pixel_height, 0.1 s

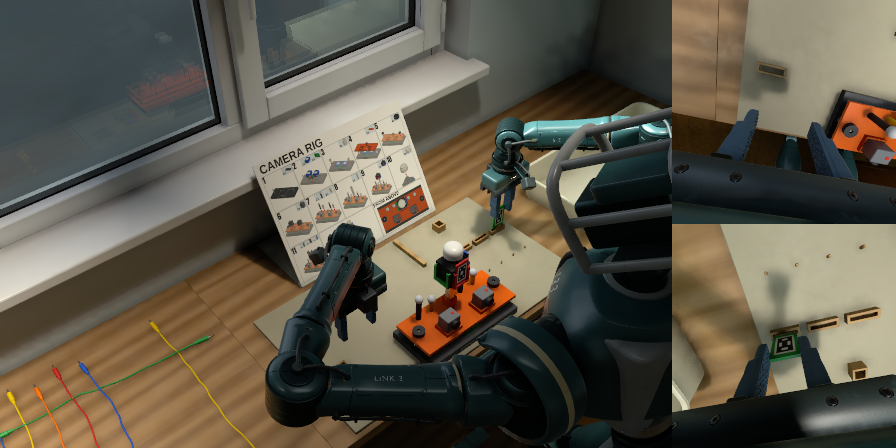R 334 1105 1307, 0 100 0, -80 0 -60, 33. L -14 1027 894, 0 100 0, 79 0 61, 58. Base. Camera 1188, -3 65 76, 100 5 0

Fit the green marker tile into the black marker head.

R502190135500512500492 L356324160 B500500500
